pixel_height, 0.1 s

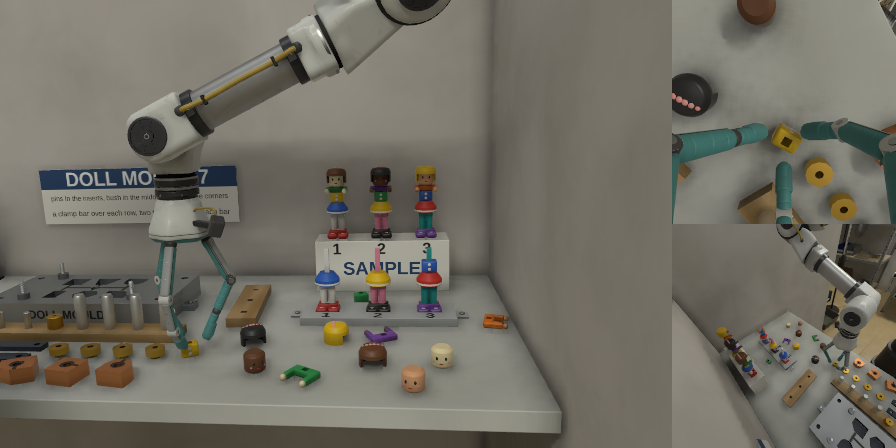R -224 312 767, 0 100 0, -94 0 -35, 34, tips 0 -23 200, 21 12 200, -20 12 199. Base. Camera 344, -1 20 98, 100 3 0

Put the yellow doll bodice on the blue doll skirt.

R190344015500500500501t500500500i500500499m500500500 B500500500
